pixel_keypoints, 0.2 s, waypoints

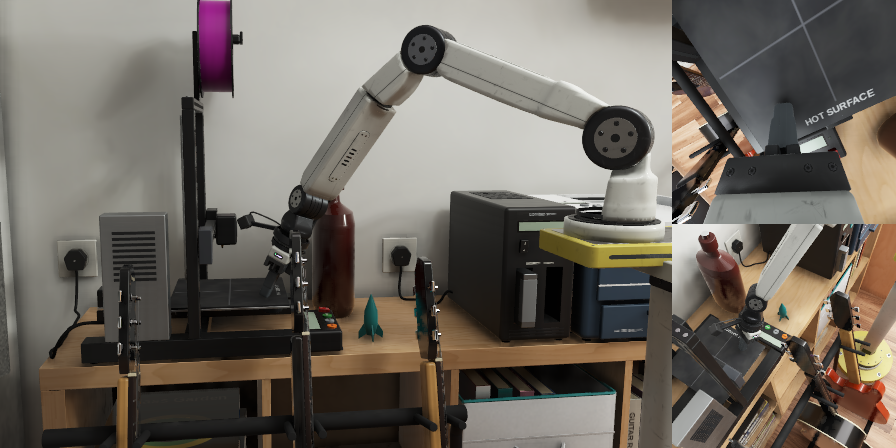R -132 125 1244, -43 87 23, 23 -14 96, 0. Camera 406, 0 -99 -15

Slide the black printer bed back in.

R449520499421604499425600499
